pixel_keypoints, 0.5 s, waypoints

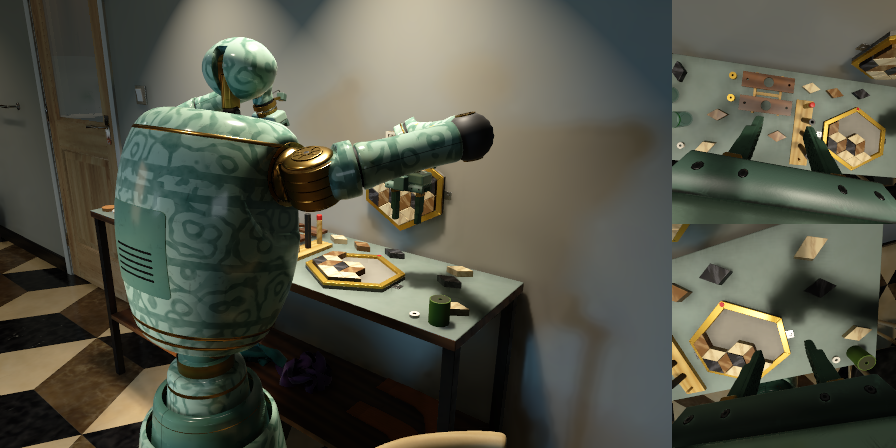R 183 -19 1313, -1 96 29, 76 19 -62, 56. L -171 -232 1557, 26 81 53, 71 21 -67, 56. Base. Camera 1305, 0 -96 -29

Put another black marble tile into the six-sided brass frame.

R571420501555489477583487524 L431333500
